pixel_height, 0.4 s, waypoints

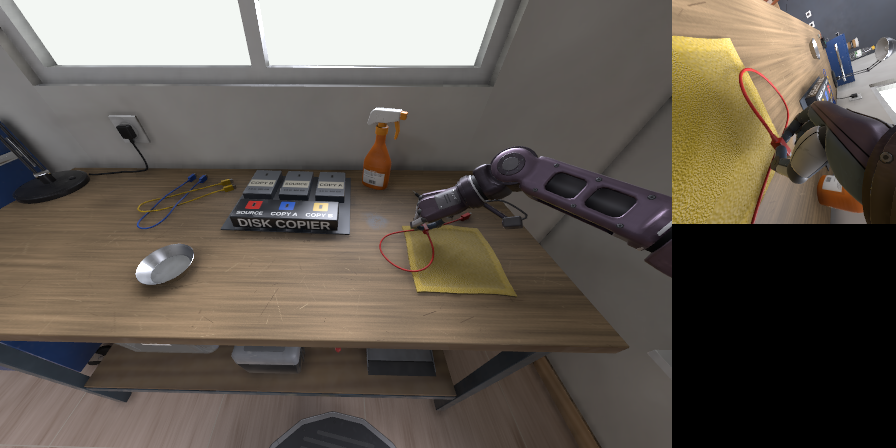R 200 357 375, -4 94 34, -99 0 -12, 1, tips 15 28 90, 16 46 91, 6 37 53, -8 35 47, -18 35 43. Base. Head 11 42. Camera 389, 0 67 74, 100 0 0

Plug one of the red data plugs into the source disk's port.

R387238032500443500499t501505497i501494497m500500500r500500500l500500500 B500500500
